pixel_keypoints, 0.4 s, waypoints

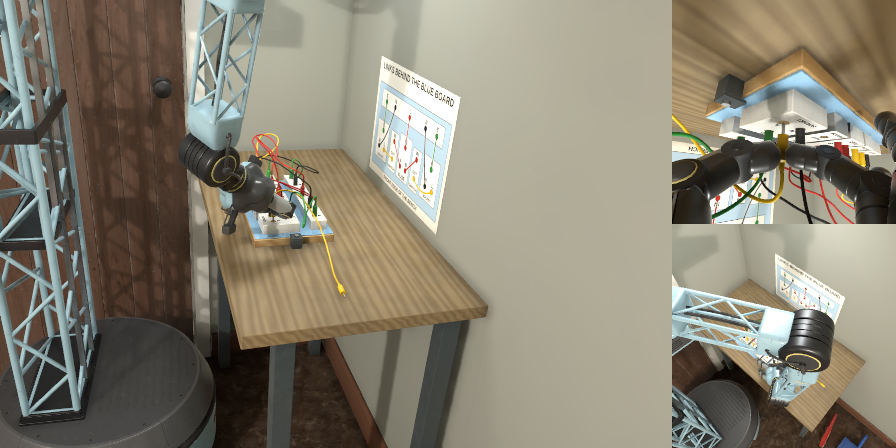R -142 -31 1255, 30 31 90, -89 -26 38, 3, tips 0 -15 159, 30 94 176, 0 11 161, -30 101 174. Camera 616, 8 -89 -44

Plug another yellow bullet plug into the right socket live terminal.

R412453503439483504432481502t500511493i500500500m500485490r500500500
